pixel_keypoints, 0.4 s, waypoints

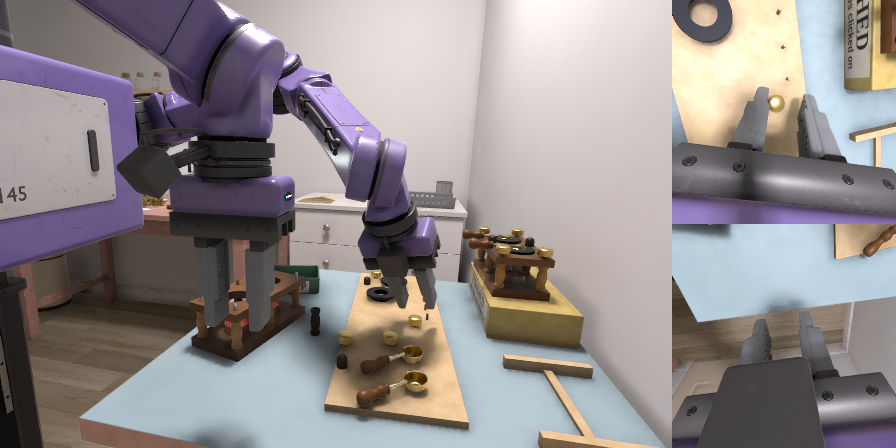R -90 79 337, -2 98 20, 98 6 -17, 31. L 117 106 535, 34 81 47, 87 -8 -48, 31. Base. Camera 263, 2 -98 -20

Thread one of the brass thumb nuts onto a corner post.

R398432500 L582464547598586511563585476 B500500500
